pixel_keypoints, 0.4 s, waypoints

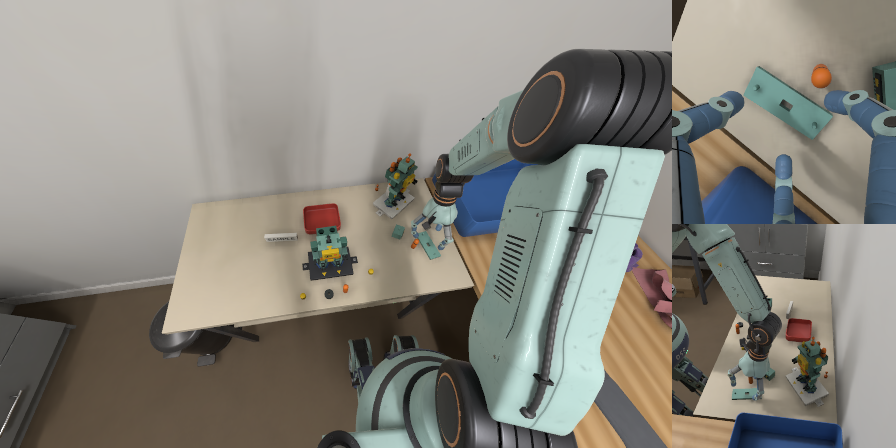R 317 39 740, 7 71 70, -30 -65 70, 79, tips 0 -47 147, 42 24 147, -41 24 147. Base. Camera 705, 0 -53 -85

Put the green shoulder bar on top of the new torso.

R602478512602532517586505506t500505500i495498500m504498500
